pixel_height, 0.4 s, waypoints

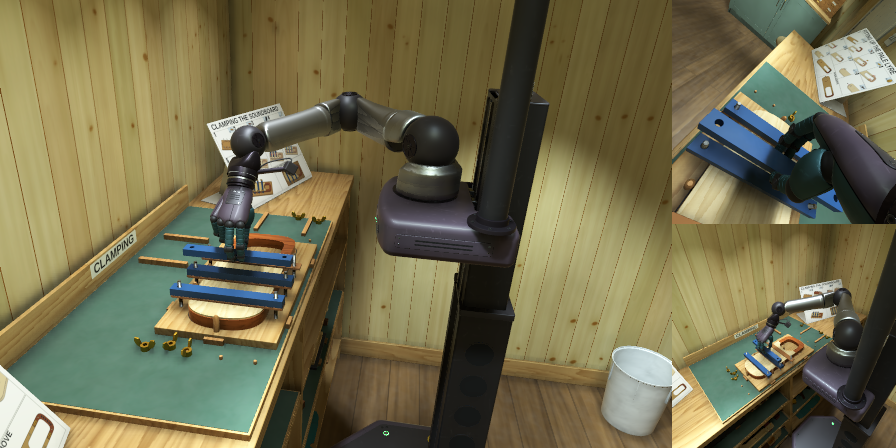R -179 509 978, 0 100 0, -15 0 -99, 21, tips 15 28 124, 24 65 125, 6 65 125, -10 43 56, -22 42 51. Base. Camera 647, 2 41 91, 100 -5 0

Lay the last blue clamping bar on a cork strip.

R253234135500500499485t501515496i499493498m500492497r500499500l500500500
